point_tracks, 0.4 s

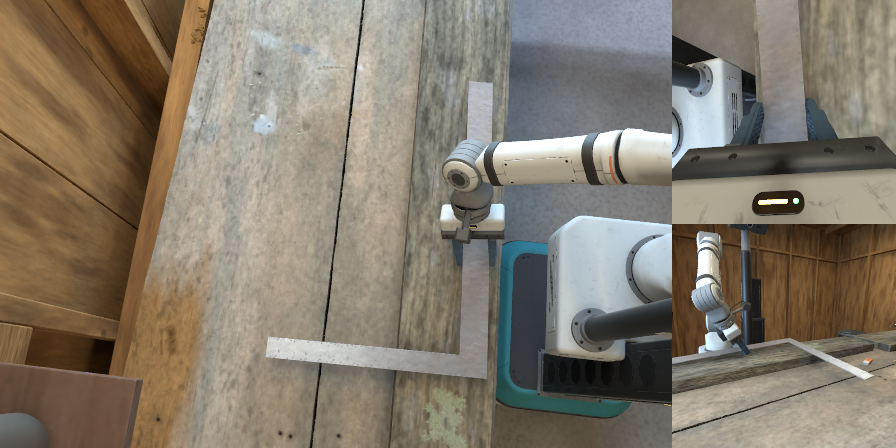R 269 66 1129, 21 73 65, -95 0 31, 50. Camera 1175, -1 -25 -97
0: (470.9, 210.9, 1.051)
1: (493.5, 257.8, 1.118)
2: (456.4, 257.3, 1.139)

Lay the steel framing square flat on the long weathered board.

0: (483.5, 211.6, 1.057)
1: (489.4, 259.3, 1.135)
2: (455.6, 256.6, 1.140)
